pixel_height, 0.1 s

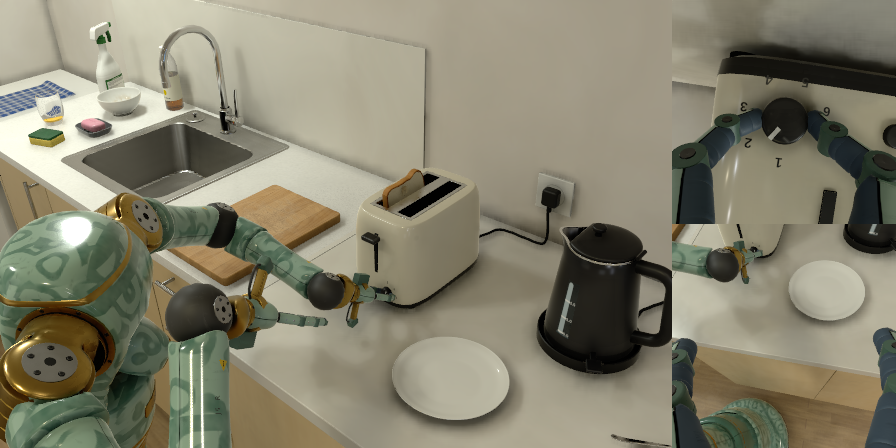R -88 522 663, 43 55 71, 86 0 -52, 83, tips 0 -50 96, 0 49 97. L 53 809 1069, 64 50 58, -71 9 70, 18, tips 0 15 97, 0 -14 96. Camera 849, -3 52 86, 100 5 0

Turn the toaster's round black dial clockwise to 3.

R287310326 L384292040520500520485t500490497i500512496
